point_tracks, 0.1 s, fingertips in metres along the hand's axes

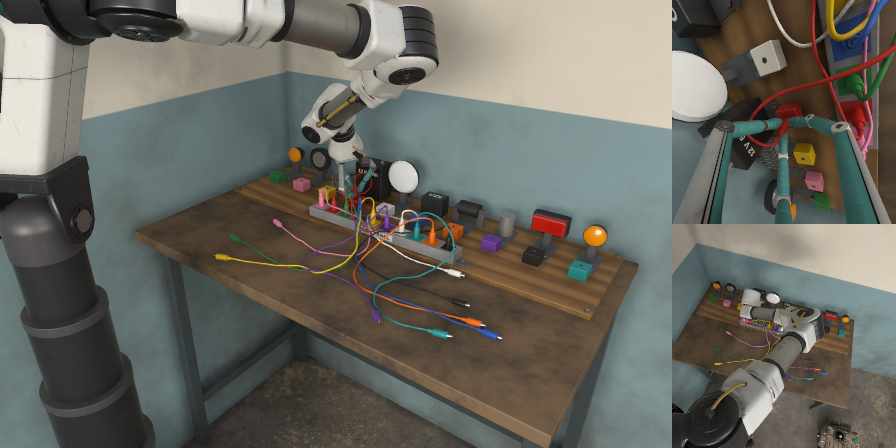R 51 -90 1378, 18 60 78, -98 19 7, 6, tips 0 -9 197, 10 7 198, -8 3 198. Base. Camera 608, -1 -89 -46
0: (347.2, 157.9, 1.284)
1: (359.2, 188.3, 1.377)
2: (349.4, 190.2, 1.379)
3 thumb: (0.000, -0.009, 0.197)
4 index: (0.010, 0.007, 0.198)
5 middle: (-0.008, 0.003, 0.198)
base: (0.000, 0.000, 0.000)

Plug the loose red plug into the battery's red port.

0: (347.3, 160.2, 1.288)
1: (362.1, 189.9, 1.380)
2: (346.8, 193.0, 1.383)
3 thumb: (0.000, 0.009, 0.190)
4 index: (-0.017, -0.011, 0.184)
5 middle: (0.020, -0.009, 0.184)
